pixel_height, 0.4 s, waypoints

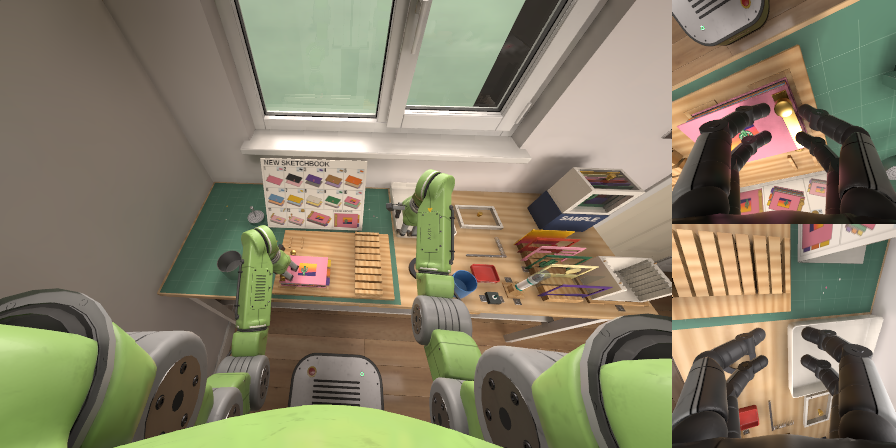R 237 646 459, -3 97 26, 5 -25 97, 39, tips 19 -28 147, 18 28 147, -18 28 147, -18 -28 147. L -187 760 332, 6 99 12, -90 0 44, 31, tips 18 23 146, 18 -23 147, -18 -22 146, -18 22 147. Base. Head 2 55. Camera 834, 0 82 58, 100 0 0

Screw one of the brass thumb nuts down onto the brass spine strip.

R402222188t500500500i500500500m500499500r500501500 L280269071500409500491t500497500i500503500m500502500r500498500 B500500500
